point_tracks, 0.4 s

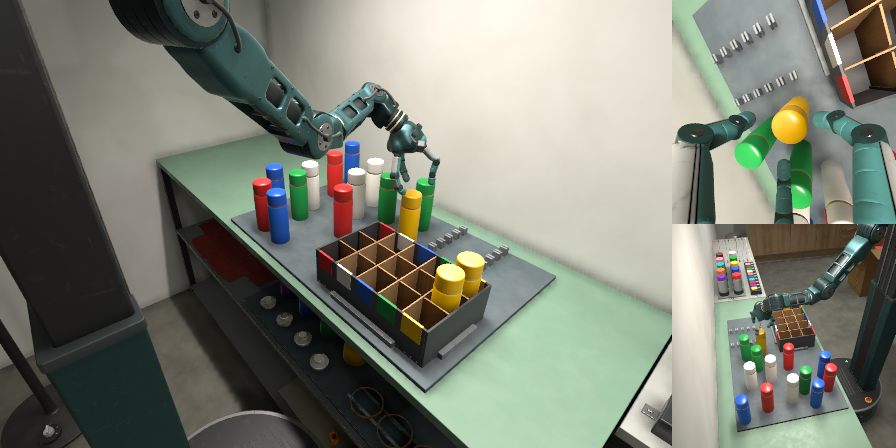R 205 -112 1007, 25 86 45, -93 8 36, 76, tips 0 -46 153, 40 23 152, -40 23 153. Base. Camera 632, 0 -85 -52
0: (404.5, 137.7, 0.954)
1: (430.4, 178.8, 0.990)
2: (394.4, 183.2, 1.025)
3: (0.000, -0.046, 0.153)
4: (0.040, 0.023, 0.152)
5: (-0.040, 0.023, 0.153)
base: (0.000, 0.000, 0.000)

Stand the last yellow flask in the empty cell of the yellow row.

0: (403.1, 155.2, 0.979)
1: (425.3, 195.0, 1.018)
2: (396.2, 198.1, 1.046)
3: (0.000, -0.037, 0.153)
4: (0.033, 0.019, 0.152)
5: (-0.032, 0.018, 0.153)
